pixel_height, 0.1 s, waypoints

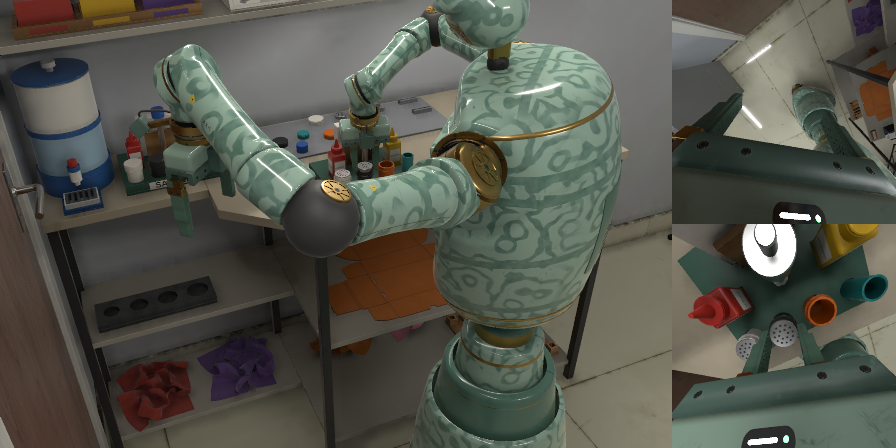R 46 806 1454, 1 99 16, 99 -3 11, 37. L -212 565 895, 0 100 0, 39 0 92, 110. Base. Camera 889, -2 56 83, 100 3 0

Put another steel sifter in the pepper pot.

R365163083500500500498 L208206324 B500500501
